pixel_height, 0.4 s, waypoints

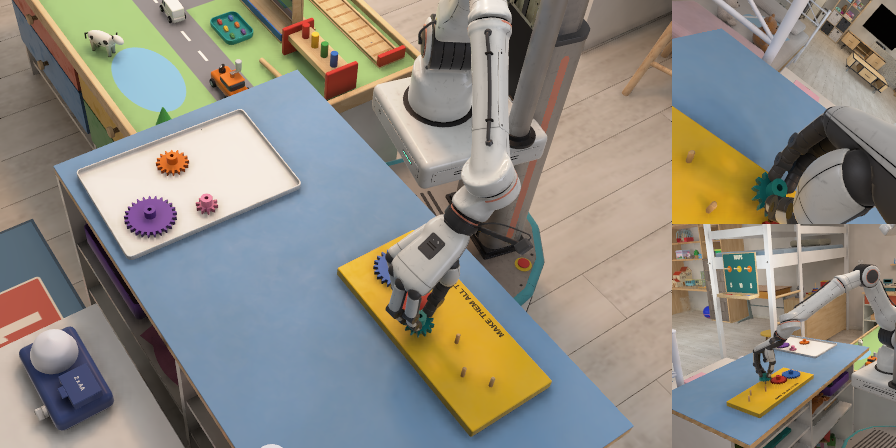R 230 1378 950, 0 100 -3, -81 -1 -59, 14, tips 22 47 176, 34 84 178, 8 81 177, -14 61 79, -31 59 72. Camera 1455, 4 77 64, 100 -5 0

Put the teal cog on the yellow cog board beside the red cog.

R418318059500500500486t501507498i499494498m500498500r500500500l501500500
